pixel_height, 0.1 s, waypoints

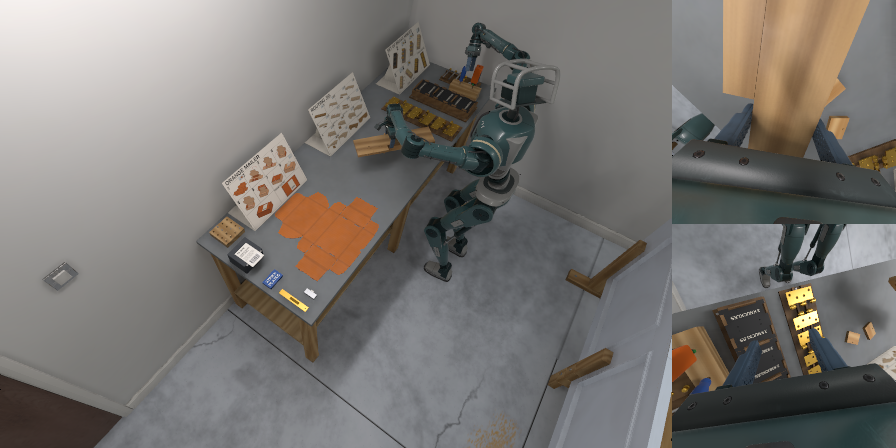R 797 1320 2011, -8 87 -49, -59 -44 -68, 66. L 305 1432 1532, 2 100 7, -21 -6 97, 76. Base. Camera 1614, 1 82 57, 100 -1 0

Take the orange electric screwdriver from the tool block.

R475060302520491488500 L387140181493498504490 B500499500
